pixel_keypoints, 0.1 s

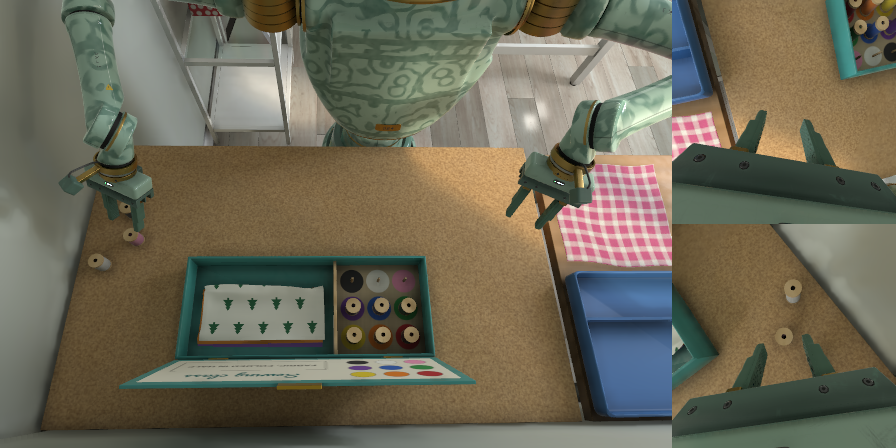R -428 -10 809, -23 72 66, -91 -39 11, 50. L 369 -16 770, -19 66 73, -91 -40 13, 48. Base. Camera 842, 3 -37 -93

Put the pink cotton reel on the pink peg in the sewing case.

R285432519 L725417500 B500500500
